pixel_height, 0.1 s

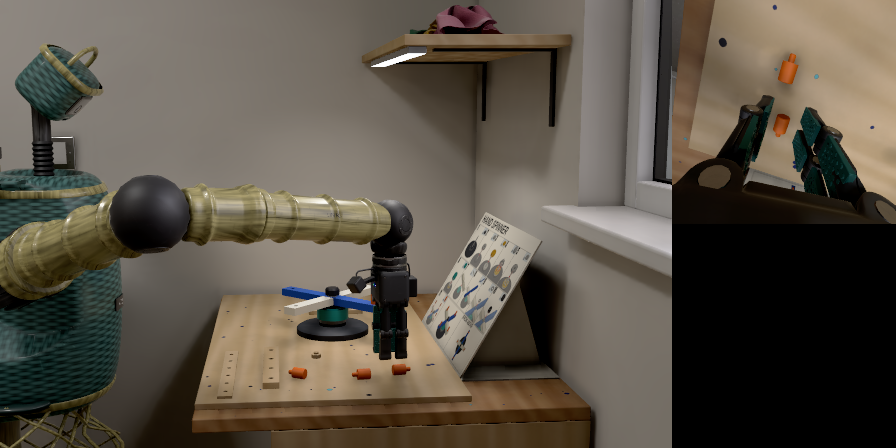R 98 450 1557, 1 100 0, -19 0 98, 35. Camera 519, 0 14 99, 100 1 0

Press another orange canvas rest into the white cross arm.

R389345069500500500500
